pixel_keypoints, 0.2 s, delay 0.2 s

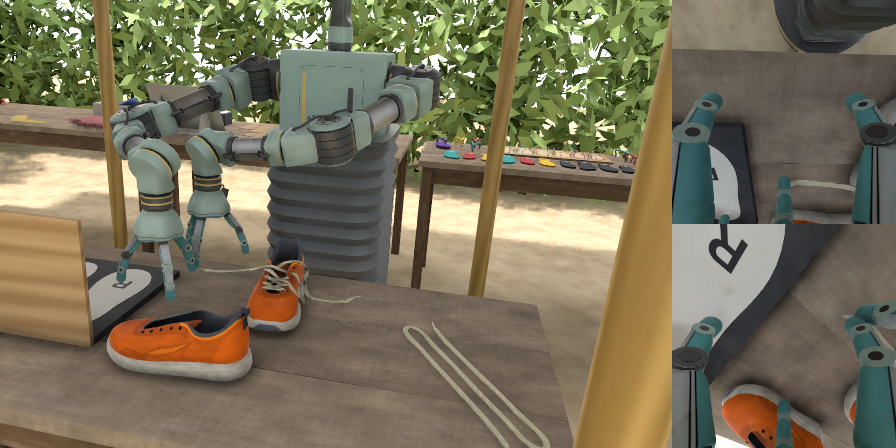R -355 110 1113, -4 95 31, 100 5 -2, 142, tips 0 -82 146, 71 40 147, -71 41 147. L -293 62 1271, -5 95 31, 95 -6 32, 142, tips 0 82 146, 71 -41 147, -71 -41 147. Base. Camera 535, 5 -95 -32

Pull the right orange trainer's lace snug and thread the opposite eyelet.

R319521494284601494362606495i521507488m500500500 L377479520411549518342556519t500500500i500500500m483489489 B500500500
